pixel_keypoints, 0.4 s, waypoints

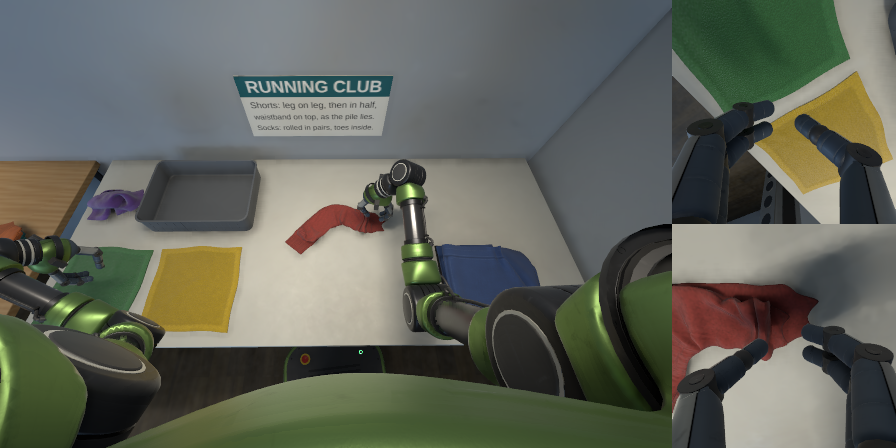R 135 -32 913, 4 49 87, 98 13 -12, 32, tips 0 -24 144, 12 25 146, -12 25 146. L -672 128 716, 0 48 88, 61 -69 38, 20, tips 0 19 145, 12 -18 147, -12 -18 147. Base. Camera 1655, 0 -48 -87

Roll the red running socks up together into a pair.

R543455500530483501547486499t500497502i500502501m500501501 L215543500264558502248577498t500500500i500501500m500500500 B500500500
